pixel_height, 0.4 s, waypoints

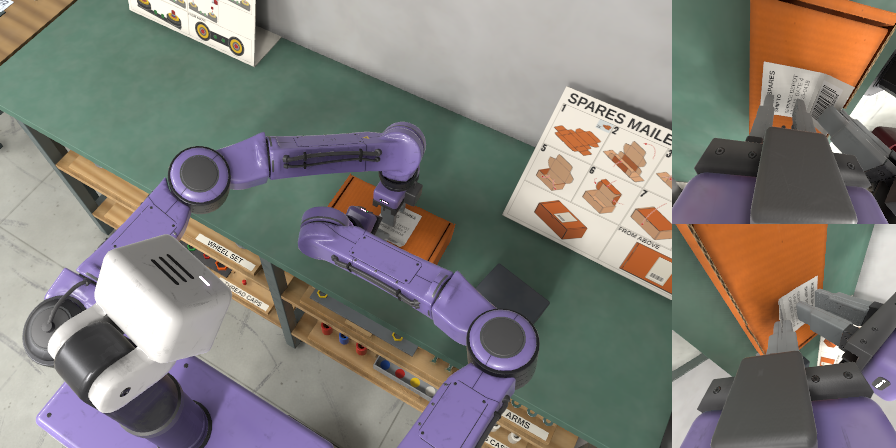R 54 1025 553, 48 78 40, 42 -60 68, 0. L 84 1031 610, 0 100 0, -52 0 -86, 28. Base. Camera 1131, -3 87 49, 100 3 0

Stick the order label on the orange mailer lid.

R377234114500500500514 L396219081501501499500 B500500500
